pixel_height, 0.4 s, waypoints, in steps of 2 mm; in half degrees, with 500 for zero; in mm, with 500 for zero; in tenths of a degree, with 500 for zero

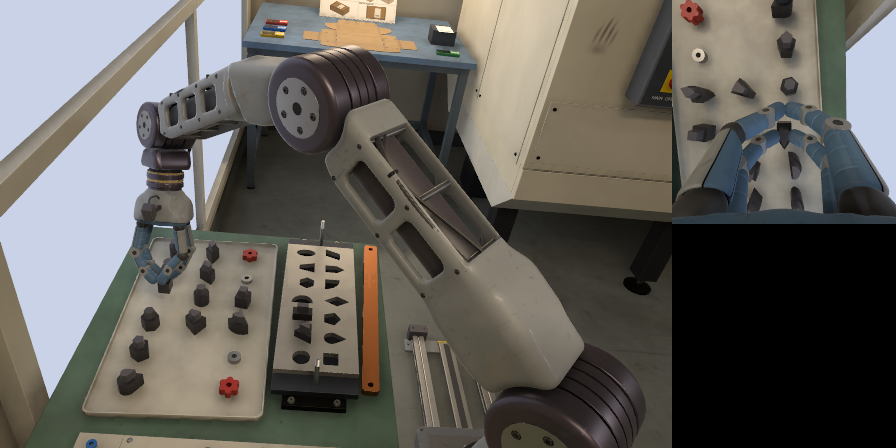R -242 619 722, -1 93 -38, -100 0 1, 0, tips 19 -5 146, 18 8 146, -18 12 146, -18 -12 147. Base. Camera 1518, 6 56 83, 100 -10 0

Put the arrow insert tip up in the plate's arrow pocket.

R166265456500506500501t500503499i500496498m500495498r500506498 B500500500
